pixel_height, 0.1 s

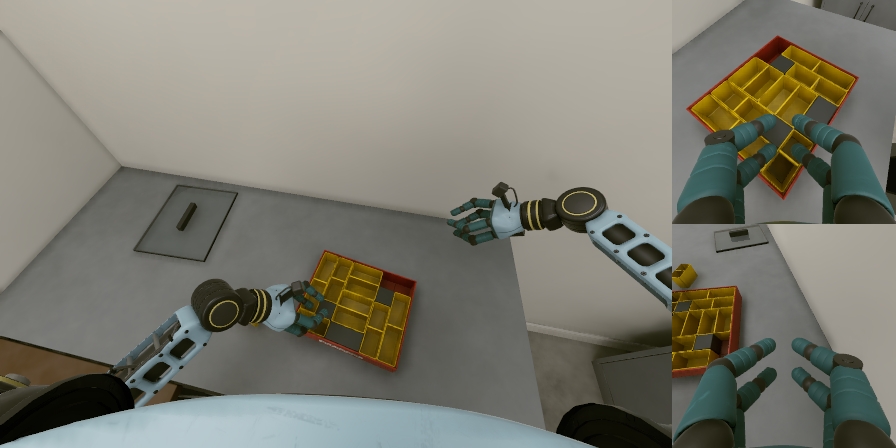R 293 525 363, -66 67 35, 47 0 88, 15, tips 19 -16 131, 19 16 131, -19 16 131, -19 -16 131. L -46 591 177, 67 72 18, 27 -1 -96, 15, tips 19 16 131, 19 -16 131, -19 -16 131, -19 16 131. Base. Head 3 56. Camera 707, 0 83 56, 100 0 0

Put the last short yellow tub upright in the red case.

R457222182500500500499t500500500i500500500m500500500r500500500 L294303114501476499499i500500500m500500500r500501500 B500500500 E500500
